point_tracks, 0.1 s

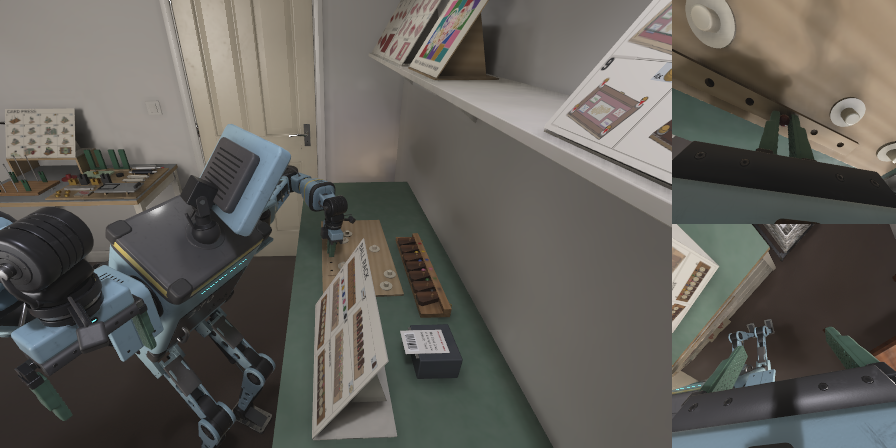R -316 205 459, 0 86 50, -47 45 -76, 110. L -21 114 1319, -9 87 49, 32 49 -81, 14. Base. Camera 793, 0 -86 -51
0: (73.0, 307.2, 0.398)
1: (149.9, 337.3, 0.508)
2: (55.9, 411.7, 0.409)
10: (332.3, 225.5, 1.260)
11: (331.1, 253.8, 1.305)
12: (328.5, 249.0, 1.333)
base: (0.000, 0.000, 0.000)

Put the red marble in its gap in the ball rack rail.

10: (332.4, 223.0, 1.255)
11: (330.6, 250.5, 1.306)
12: (329.1, 247.7, 1.322)
